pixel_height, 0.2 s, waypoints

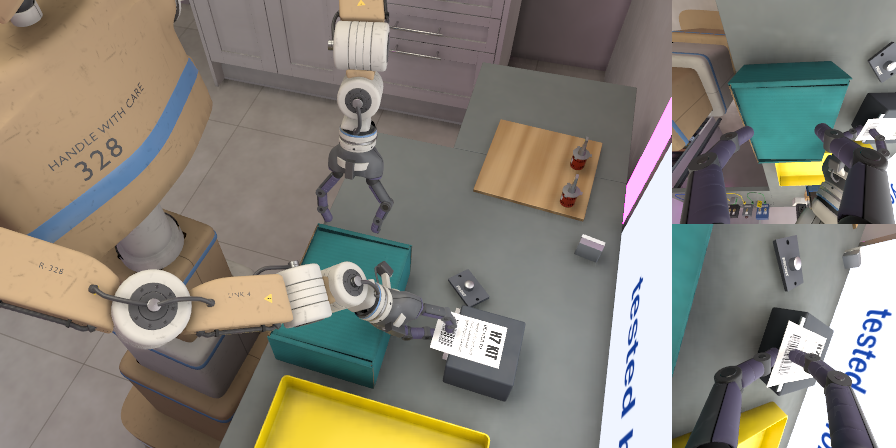R 111 905 439, 69 72 4, 72 -69 4, 8, tips 0 -11 146, 0 13 147. L -32 813 611, -11 94 -32, 95 0 -33, 71, tips 0 44 146, 0 -44 147. Base. Camera 985, -6 80 60, 100 7 0

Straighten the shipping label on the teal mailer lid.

R440329080500500500492t500504498i500489496 L351219172500500500501t500500500i500500500 B500500500
